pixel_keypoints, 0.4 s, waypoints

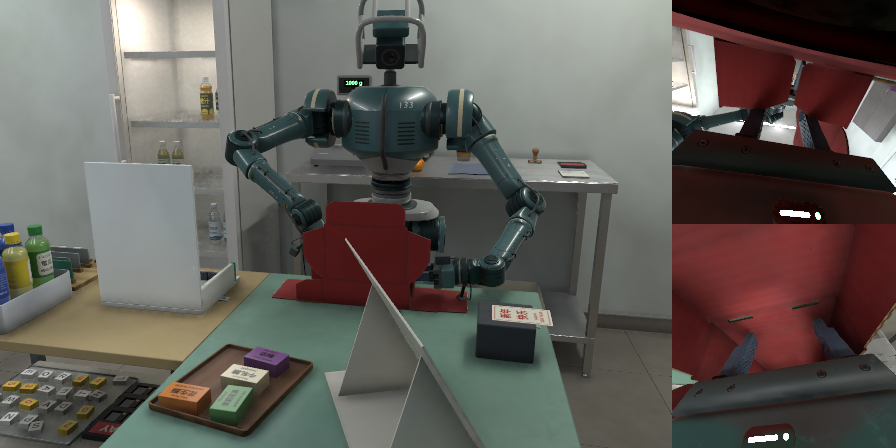R 18 159 1475, 44 89 15, 20 -26 94, 79. L 170 120 1423, -97 4 22, -21 24 -95, 44. Base. Camera 559, -1 -96 -26

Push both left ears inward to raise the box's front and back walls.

R457524509478591502489569506 L615575503565584501567570506 B500500500
